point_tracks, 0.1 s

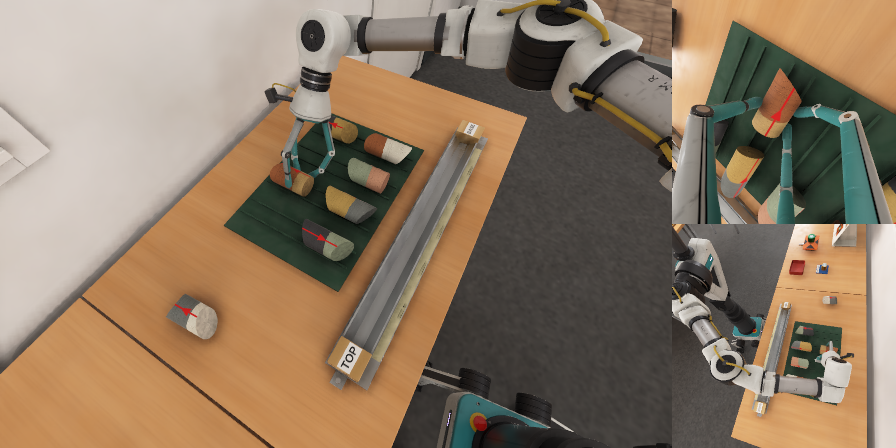R -86 -113 721, -21 77 60, 47 -46 76, 43, tips 0 -42 200, 14 15 197, -14 15 197. Base. Camera 584, -1 -51 -86
0: (306.8, 126.4, 0.649)
1: (291.1, 179.9, 0.697)
2: (306.0, 171.0, 0.744)
3: (0.000, -0.042, 0.200)
4: (0.014, 0.015, 0.197)
5: (-0.014, 0.015, 0.197)
base: (0.000, 0.000, 0.000)

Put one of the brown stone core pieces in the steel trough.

0: (306.7, 125.0, 0.646)
1: (292.8, 177.7, 0.699)
2: (304.3, 170.8, 0.736)
3: (0.000, -0.016, 0.195)
4: (0.013, 0.000, 0.194)
5: (-0.014, 0.001, 0.194)
